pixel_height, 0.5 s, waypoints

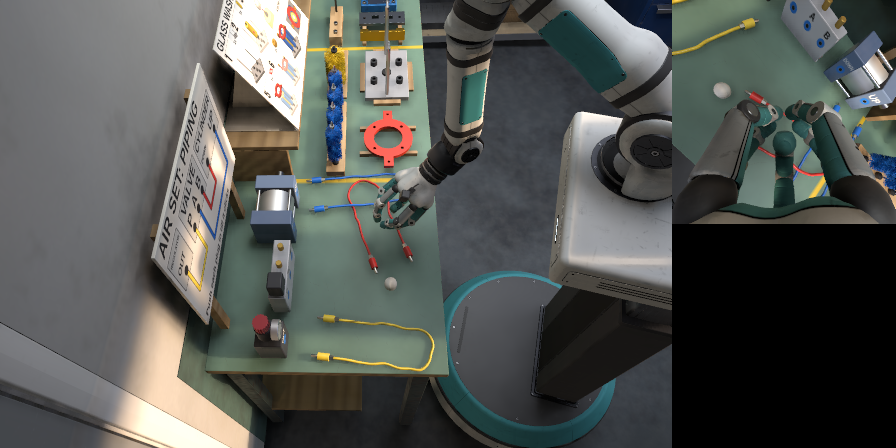R 51 1029 613, -64 72 -28, -7 31 95, 21, tips 0 -16 146, 15 -5 147, 11 15 146, 13 -17 94, -17 -6 147. Base. Camera 1150, -5 86 50, 100 6 0

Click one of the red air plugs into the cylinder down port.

R390228126461525493499t500500500i500500500m500500500r500500500l500500499
